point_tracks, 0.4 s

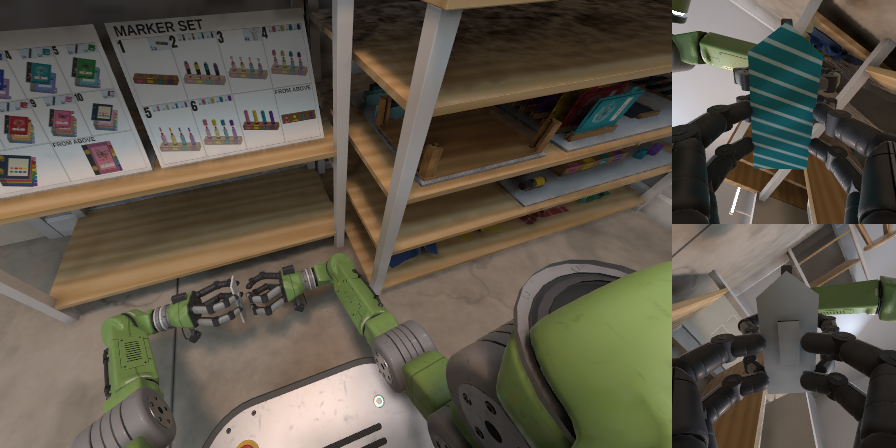R -231 191 694, -94 25 -22, 29 30 -91, 25, tips 19 -21 130, 18 21 131, -18 21 130, -18 -21 131. L -257 185 679, 94 -26 21, -29 -30 91, 49, tips 18 31 146, 18 -34 146, -18 -35 146, -18 31 146. Base. Head -19 50. Camera 869, 0 -64 -77
0: (291.4, 282.7, 0.720)
1: (246.4, 291.8, 0.715)
2: (246.2, 301.4, 0.673)
3: (0.019, -0.021, 0.130)
4: (0.018, 0.021, 0.131)
5: (-0.018, 0.021, 0.130)
6: (-0.018, -0.021, 0.131)
10: (184.1, 310.8, 0.654)
11: (234.9, 288.3, 0.710)
12: (233.4, 303.3, 0.648)
13: (0.018, 0.031, 0.146)
14: (0.018, -0.034, 0.146)
15: (-0.018, -0.035, 0.146)
16: (-0.018, 0.031, 0.146)
base: (0.000, 0.000, 0.000)
head: (-0.329, 0.869)

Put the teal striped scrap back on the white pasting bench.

0: (290.0, 277.3, 0.703)
1: (248.5, 289.8, 0.720)
2: (246.0, 299.8, 0.677)
5: (-0.018, 0.020, 0.130)
6: (-0.018, -0.020, 0.131)
10: (169.1, 305.3, 0.626)
11: (223.7, 289.6, 0.697)
12: (224.8, 302.2, 0.651)
13: (0.018, 0.021, 0.144)
14: (0.018, -0.019, 0.144)
15: (-0.018, -0.021, 0.144)
16: (-0.018, 0.018, 0.144)
head: (-0.328, 0.869)
